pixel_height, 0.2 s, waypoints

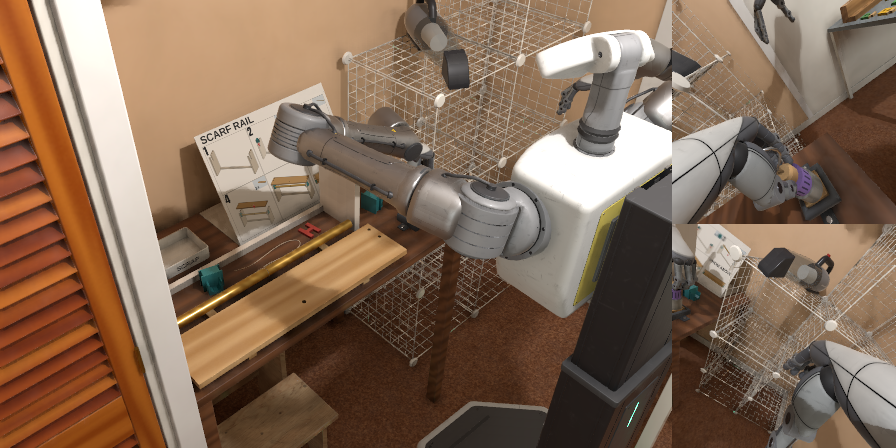R 636 868 1504, 0 100 0, -63 0 77, 104, tips 9 -10 133, 25 112 135, 7 113 135, -11 113 131. L 200 987 1379, -1 100 -1, -74 -2 -67, 20, tips 16 -33 134, 25 -69 135, 6 -69 135, -11 -64 131. Base. Camera 1107, -1 63 78, 100 1 0

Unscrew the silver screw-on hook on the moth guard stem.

R581117240500500500500 L416184119501469499485t499490497i499507498m500504499r500499500 B500500500
